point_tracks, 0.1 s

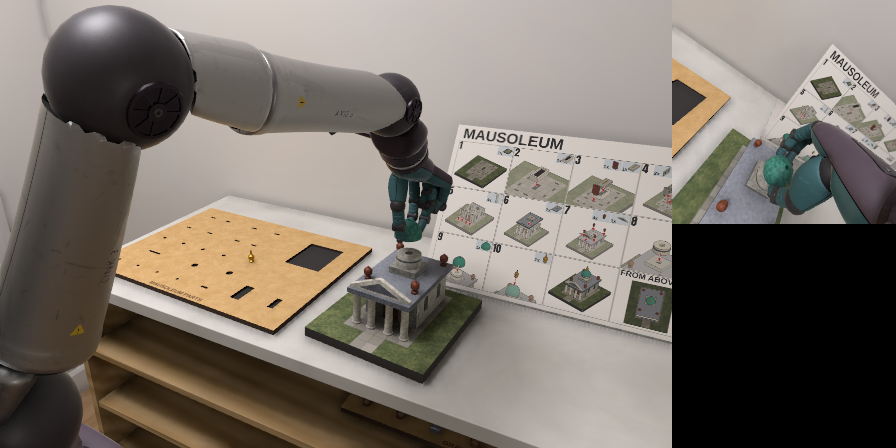R 113 6 820, -1 92 39, 56 -31 77, 36, tips 15 21 124, 24 72 125, 6 72 125, -10 43 56, -22 42 51. Base. Camera 486, 0 -92 -40
0: (413.2, 151.6, 0.774)
1: (399.4, 232.7, 0.799)
2: (415.7, 221.2, 0.842)
3: (0.015, 0.021, 0.124)
4: (0.024, 0.072, 0.125)
5: (0.006, 0.072, 0.125)
6: (-0.010, 0.043, 0.056)
7: (-0.022, 0.042, 0.051)
base: (0.000, 0.000, 0.000)

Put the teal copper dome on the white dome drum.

0: (415.3, 162.0, 0.779)
1: (403.9, 240.7, 0.809)
2: (415.9, 231.9, 0.841)
3: (0.016, 0.032, 0.122)
4: (0.023, 0.066, 0.124)
5: (0.006, 0.067, 0.124)
6: (-0.010, 0.044, 0.056)
